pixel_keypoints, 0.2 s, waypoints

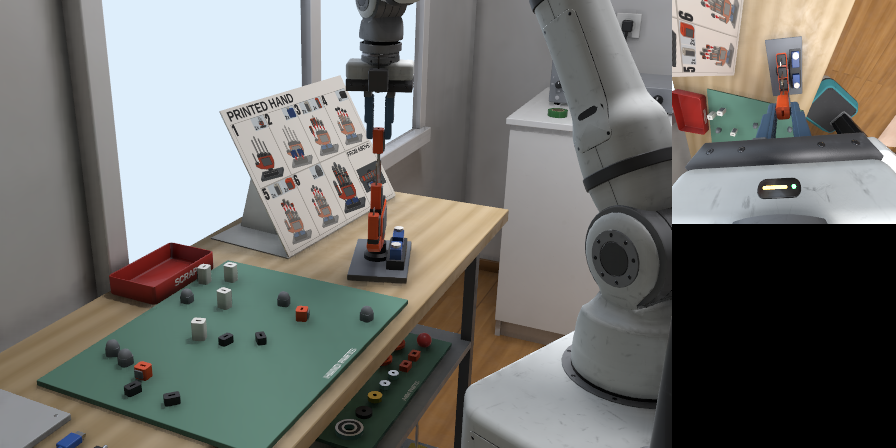R 74 -159 1371, 0 93 36, 99 5 -13, 20. Base. Camera 600, 0 -93 -36

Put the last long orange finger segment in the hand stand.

R543263502536367500547367502 B500500500
